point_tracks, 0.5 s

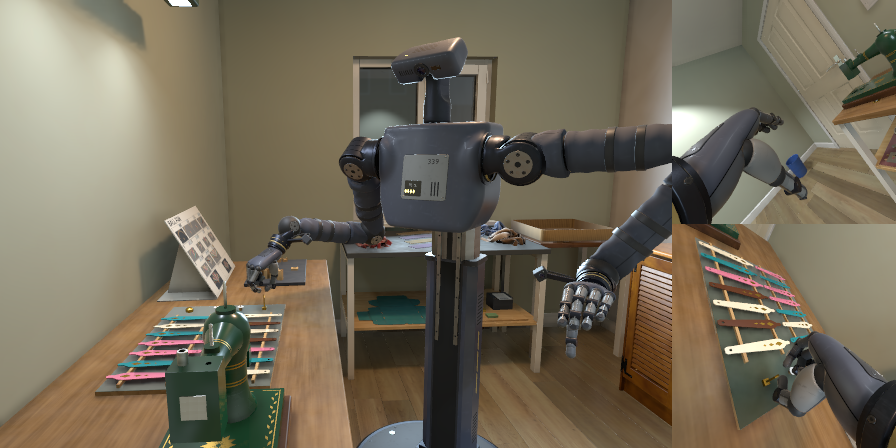R -219 205 1271, -7 100 6, -67 0 -74, 6, tips 17 32 106, 18 62 108, 6 44 75, -10 40 66, -21 39 60. L 397 192 729, -43 78 -46, 42 62 66, 96, tips 15 12 123, 21 -106 124, 4 -106 125, -13 -107 122, -28 -104 102. Base. Camera 459, -1 -99 -16
0: (263.7, 252.2, 1.263)
1: (264.7, 291.8, 1.280)
2: (257.8, 292.8, 1.261)
3: (0.017, 0.032, 0.106)
4: (0.018, 0.062, 0.108)
5: (0.006, 0.044, 0.075)
6: (-0.010, 0.040, 0.066)
7: (-0.021, 0.039, 0.060)
10: (580.0, 276.9, 0.784)
11: (570.2, 350.4, 0.767)
12: (566.0, 320.0, 0.690)
13: (0.015, 0.012, 0.123)
14: (0.021, -0.106, 0.124)
15: (0.004, -0.106, 0.125)
16: (-0.013, -0.107, 0.122)
17: (-0.028, -0.104, 0.102)
base: (0.000, 0.000, 0.000)

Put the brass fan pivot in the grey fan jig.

0: (264.0, 262.8, 1.268)
1: (265.1, 302.1, 1.285)
2: (258.2, 303.2, 1.266)
5: (0.006, 0.044, 0.074)
6: (-0.011, 0.040, 0.066)
7: (-0.022, 0.040, 0.060)
10: (579.9, 276.9, 0.784)
11: (570.1, 350.3, 0.767)
12: (565.9, 319.9, 0.690)
